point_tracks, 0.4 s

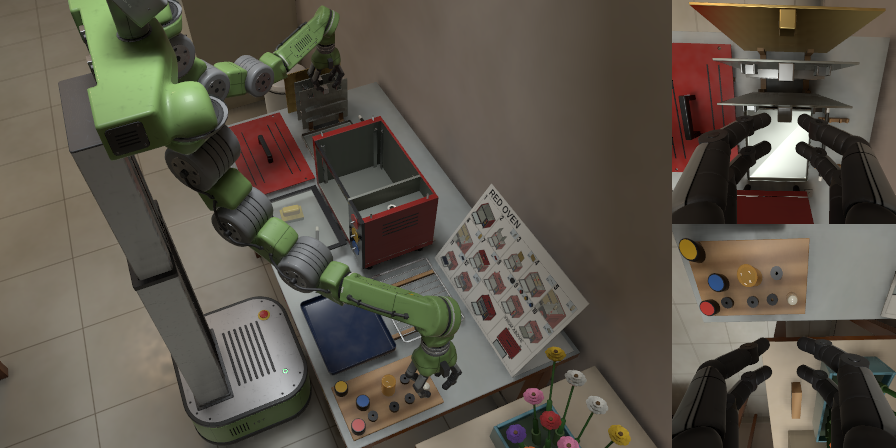R 220 360 1334, 8 71 70, 92 -32 21, 30, tips 18 -23 147, 18 23 147, -18 23 146, -18 -23 147. L -34 -482 2006, 0 54 84, 92 -32 21, 29, tips 18 22 147, 18 -22 146, -18 -23 146, -18 22 146. Base. Camera 1442, -5 -64 -77
0: (433.6, 352.1, 1.250)
1: (421.9, 385.5, 1.329)
2: (441.4, 377.2, 1.339)
3: (0.018, -0.023, 0.147)
4: (0.018, 0.023, 0.147)
5: (-0.018, 0.023, 0.146)
6: (-0.018, -0.023, 0.147)
10: (324.7, 54.4, 1.905)
11: (331.7, 80.0, 2.011)
12: (318.4, 83.9, 2.001)
13: (0.018, 0.022, 0.147)
14: (0.018, -0.022, 0.146)
15: (-0.018, -0.023, 0.146)
16: (-0.018, 0.022, 0.146)
base: (0.000, 0.000, 0.000)

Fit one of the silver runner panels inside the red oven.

0: (433.7, 352.0, 1.250)
1: (421.9, 385.4, 1.329)
2: (441.4, 377.2, 1.339)
3: (0.018, -0.024, 0.146)
5: (-0.018, 0.022, 0.147)
10: (325.3, 65.2, 1.937)
11: (332.3, 89.8, 2.043)
12: (319.1, 93.6, 2.033)
13: (0.018, 0.023, 0.147)
14: (0.018, -0.023, 0.146)
15: (-0.018, -0.022, 0.146)
16: (-0.018, 0.023, 0.147)
